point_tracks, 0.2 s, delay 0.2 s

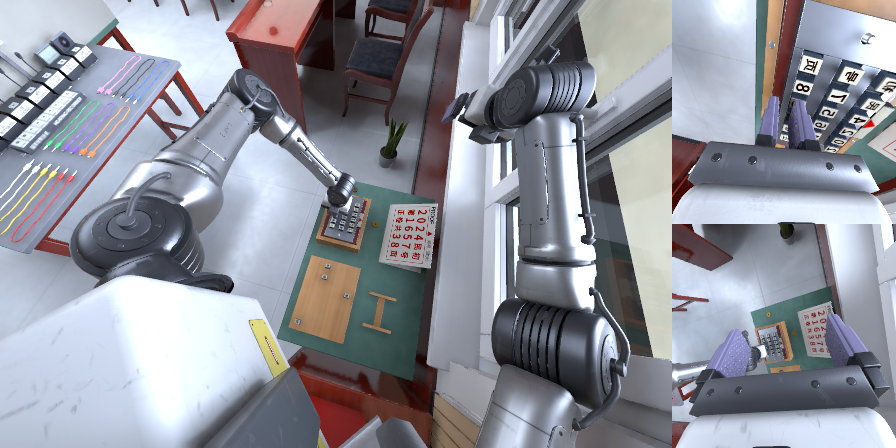R 286 -211 472, 5 -22 97, 91 40 5, 94. L -11 -53 848, -16 32 93, 95 31 6, 16. Base. Head 57 68. Camera 876, 0 -37 -93
0: (512.1, 106.2, 0.355)
1: (446.7, 111.2, 0.469)
2: (494.7, 134.2, 0.474)
10: (337.7, 195.1, 0.736)
11: (336.7, 210.6, 0.849)
12: (327.7, 207.6, 0.847)
base: (0.000, 0.000, 0.000)
head: (0.998, 1.188)

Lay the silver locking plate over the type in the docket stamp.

0: (512.2, 106.0, 0.354)
1: (446.8, 111.0, 0.469)
2: (494.8, 134.1, 0.474)
10: (340.1, 188.4, 0.718)
11: (341.5, 205.7, 0.832)
12: (327.1, 202.3, 0.827)
